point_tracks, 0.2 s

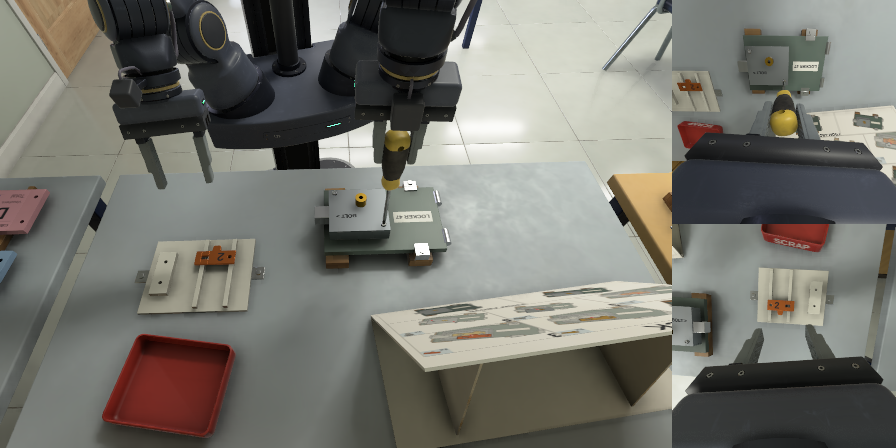R -231 -72 571, 8 84 54, -99 14 -8, 60. L 79 -95 499, 1 56 83, 100 3 -4, 33. Base. Camera 582, -2 -58 -82
0: (157.6, 95.4, 0.507)
1: (210.3, 172.3, 0.574)
2: (156.6, 179.3, 0.568)
10: (407.2, 71.3, 0.399)
11: (414.2, 152.2, 0.498)
12: (374.1, 151.2, 0.500)
base: (0.000, 0.000, 0.000)

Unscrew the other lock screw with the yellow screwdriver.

0: (157.7, 95.5, 0.507)
1: (210.4, 172.4, 0.574)
2: (156.7, 179.4, 0.568)
10: (409.7, 73.3, 0.402)
11: (408.5, 147.7, 0.507)
12: (381.2, 158.8, 0.495)
